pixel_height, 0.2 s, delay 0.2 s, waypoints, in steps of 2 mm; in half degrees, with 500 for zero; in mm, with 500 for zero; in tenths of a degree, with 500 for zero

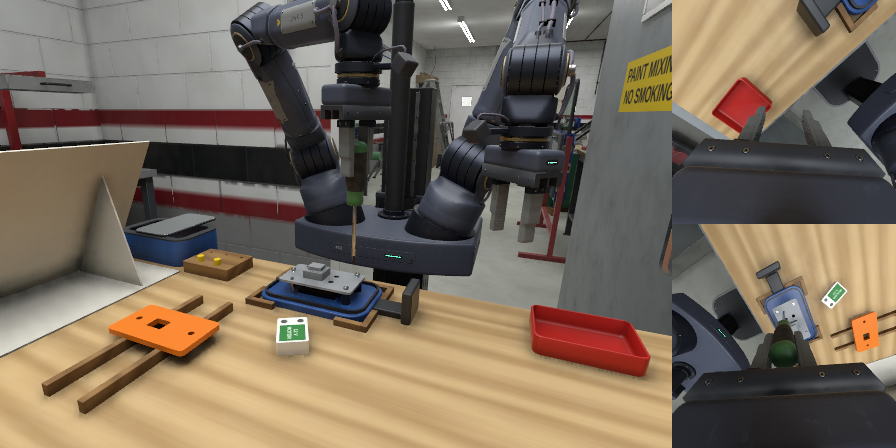R 31 80 598, -1 100 0, -69 0 -72, 29. L 268 165 555, 0 100 0, -27 0 96, 52. Base. Camera 1198, 0 28 96, 100 -1 0

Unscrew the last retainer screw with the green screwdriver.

R353167559500558500471 L510227516500500500500 B500500500
